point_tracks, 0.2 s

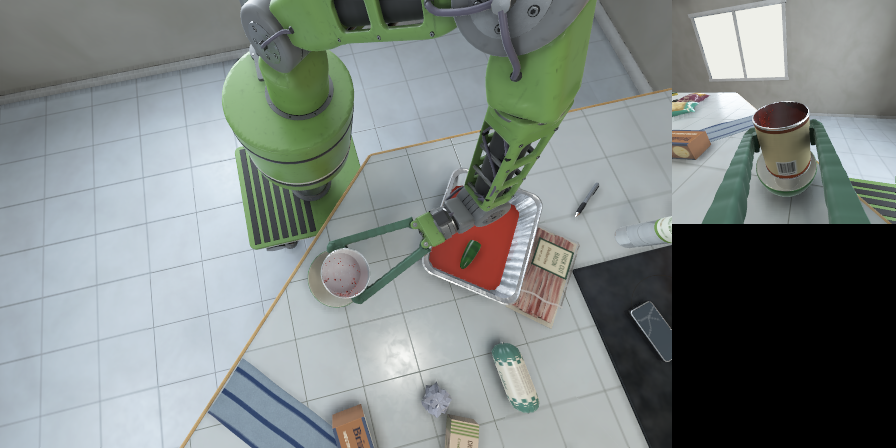R 24 107 595, -87 47 17, -46 -88 13, 100. Camera 769, 0 -23 -97
0: (393.8, 246.0, 0.575)
1: (358.1, 294.6, 0.588)
2: (333.7, 246.6, 0.603)

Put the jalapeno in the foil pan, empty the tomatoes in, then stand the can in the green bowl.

0: (387.9, 248.6, 0.579)
1: (350.9, 294.4, 0.590)
2: (330.2, 250.9, 0.612)
